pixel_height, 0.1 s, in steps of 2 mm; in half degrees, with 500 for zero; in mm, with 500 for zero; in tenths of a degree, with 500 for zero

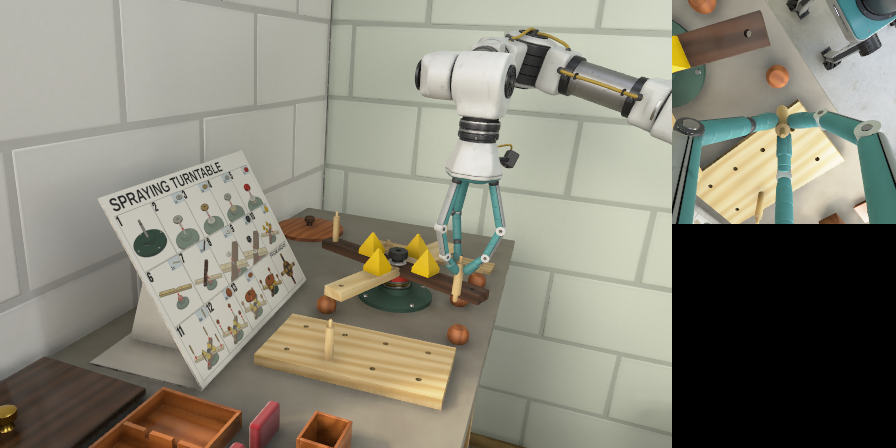R 216 321 815, -1 100 -1, 5 0 -100, 9, tips 0 -12 199, 9 5 199, -9 5 199. Base. Camera 1270, 2 30 95, 100 -5 0

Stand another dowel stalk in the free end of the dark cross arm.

R472253475501500499491t500507498i491495497m509495497 B500500500
